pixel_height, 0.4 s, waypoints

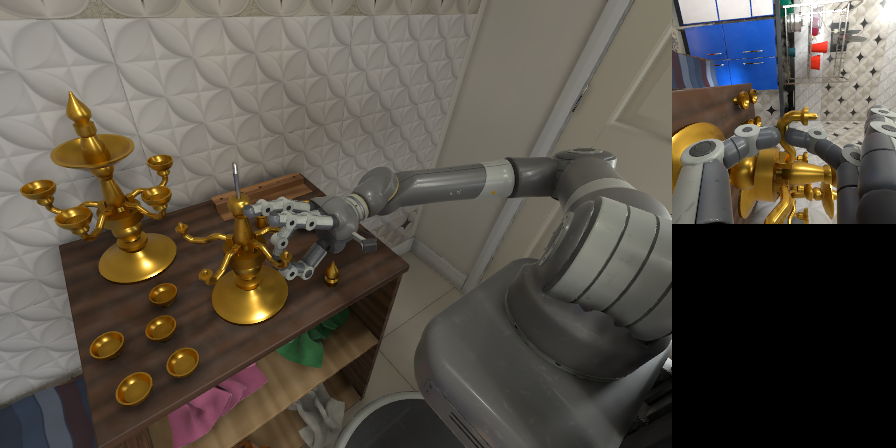R -67 413 395, -71 10 -70, -15 -99 0, 4, tips 0 -16 159, 30 108 170, 0 11 161, -30 96 176. Base. Camera 571, 5 63 77, 100 -8 0

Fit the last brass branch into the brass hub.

R276261152500499499496t500514491i500500500m500478485r500501500 B500500500
